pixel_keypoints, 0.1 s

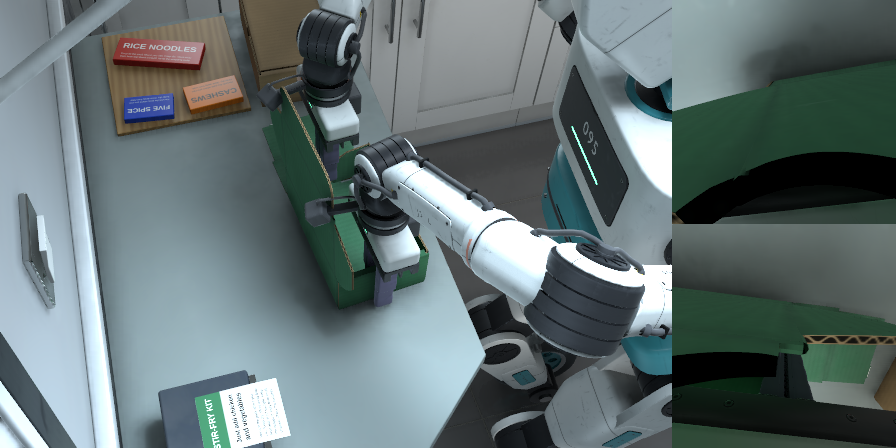R -13 -80 1264, -1 59 81, -34 -76 55, 2. L 59 88 1169, 0 59 81, -34 -76 56, 26. Base. Camera 1931, 0 -59 -81

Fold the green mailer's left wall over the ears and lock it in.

R490341502493428503488416501 L545515495535571496547610496 B500500500
